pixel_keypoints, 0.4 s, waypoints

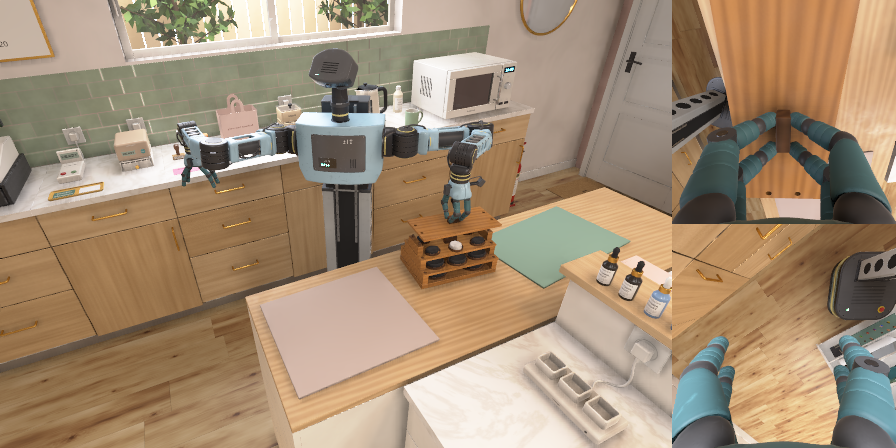R -562 -174 1665, 4 84 54, 99 6 -15, 112, tips 19 -66 131, 19 66 131, -19 66 131, -19 -66 131. L 391 -25 1327, 3 84 54, 27 51 -81, 9, tips 19 12 130, 19 -14 131, -19 -14 131, -19 12 130. Base. Camera 916, -4 -84 -54

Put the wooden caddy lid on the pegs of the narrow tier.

R357398500349437500378439500 L619439497617490501613485495t500481490i500532481m500531481r500470481 B500500500
